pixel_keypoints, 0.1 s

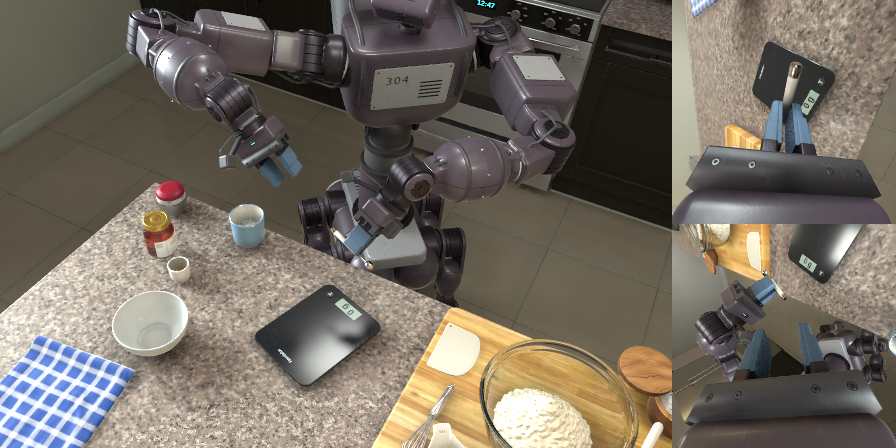R -98 -100 1296, 59 76 29, -75 38 54, 36. L 39 41 1327, -61 74 28, 40 -1 92, 8. Camera 2044, 1 -72 -70

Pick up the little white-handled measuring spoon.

R411357500458424491444434503 L546448503505510491504513493
